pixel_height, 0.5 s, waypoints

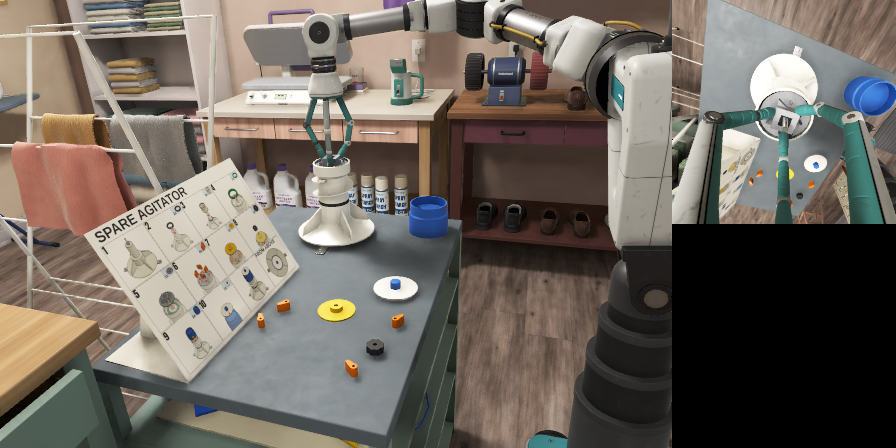R -38 374 1257, 1 100 -4, 86 -2 -51, 34, tips 0 -20 198, 22 12 199, -22 12 200. Base. Camera 586, -3 41 91, 100 7 0

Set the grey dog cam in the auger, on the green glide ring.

R329156209500500500485t500502500i494498499m506498499 B500500500
